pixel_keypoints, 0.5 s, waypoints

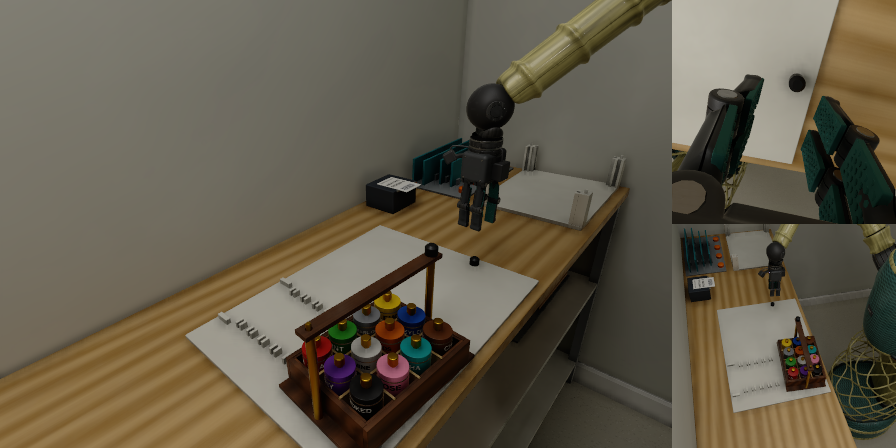R 307 -17 877, 5 90 44, 75 -32 57, 44. Base. Camera 1390, -6 -89 -44

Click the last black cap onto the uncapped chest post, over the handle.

R644456556630536555646521552 B500500500
